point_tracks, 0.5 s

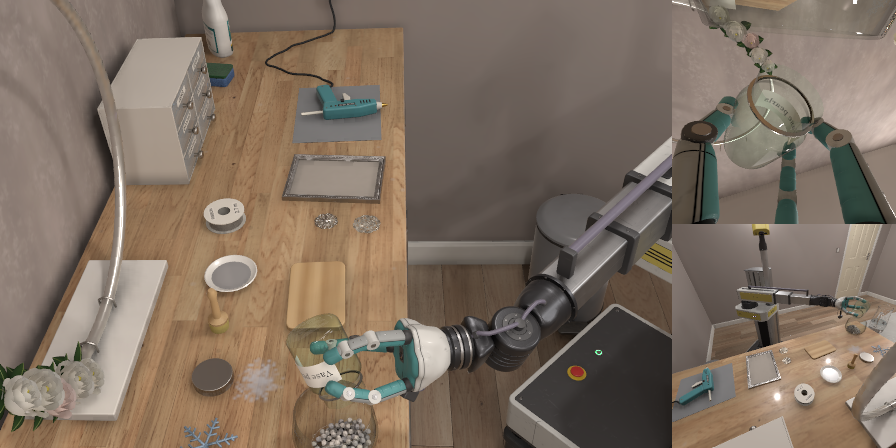R 0 182 958, -96 10 -26, 27 20 -94, 64, tips 0 -67 151, 19 18 152, -20 19 153. Camera 939, -6 -76 -65
0: (422.0, 351.5, 0.989)
1: (326.4, 352.7, 0.998)
2: (344.2, 377.9, 0.918)
3: (0.000, -0.067, 0.151)
4: (0.019, 0.018, 0.152)
5: (-0.020, 0.019, 0.153)

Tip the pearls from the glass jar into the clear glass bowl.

0: (409.0, 327.7, 1.023)
1: (319.6, 344.3, 1.027)
2: (327.9, 328.2, 0.966)
3: (0.000, -0.045, 0.153)
4: (0.015, 0.005, 0.149)
5: (-0.017, 0.004, 0.150)
